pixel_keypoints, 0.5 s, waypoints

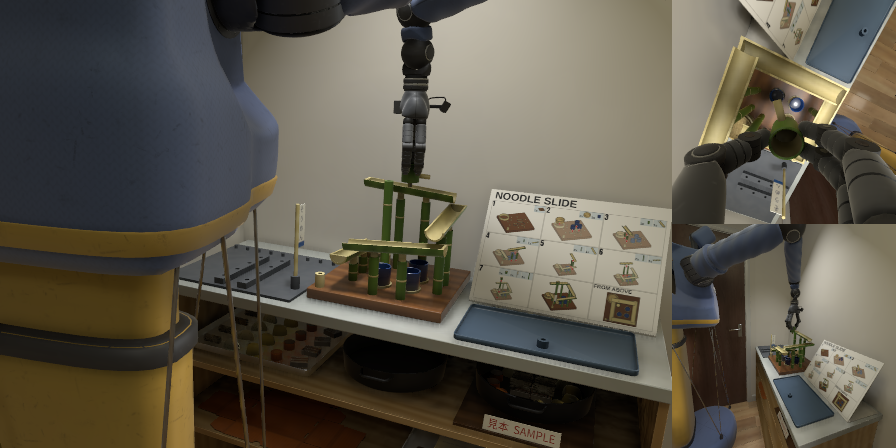R 184 -145 1440, -3 97 23, -7 23 -97, 33, tips 0 -27 176, 15 27 178, -15 28 178. Base. Camera 1341, 3 -97 -24

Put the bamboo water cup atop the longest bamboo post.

R559319527552390520561393534t500517494i500486496m500486496 B500500500
